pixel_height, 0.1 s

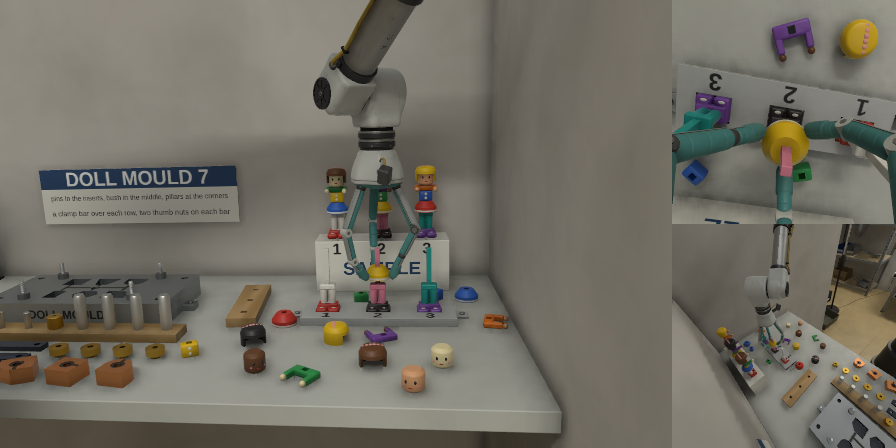R 62 264 901, -1 100 0, -90 -1 44, 37, tips 0 -24 199, 23 13 199, -21 13 199. Base. Camera 344, -1 20 98, 100 3 0

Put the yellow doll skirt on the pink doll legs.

R378276069500500500485t500503500i496498499m504498499 B500500500
